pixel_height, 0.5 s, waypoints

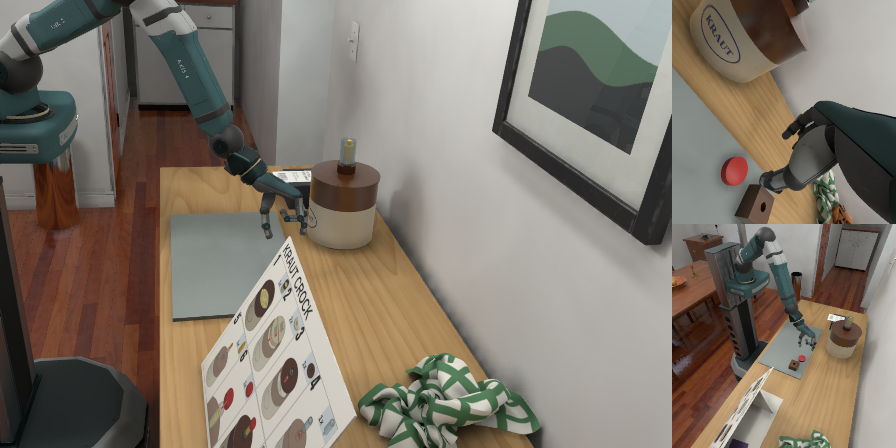R -56 660 1227, 15 93 -33, 97 -7 23, 39, tips 15 9 125, 15 84 125, 7 43 74. Base. Camera 775, 4 46 89, 100 -8 0

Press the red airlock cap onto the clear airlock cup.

R279258053485486503501t500500500m500500500 B500500500
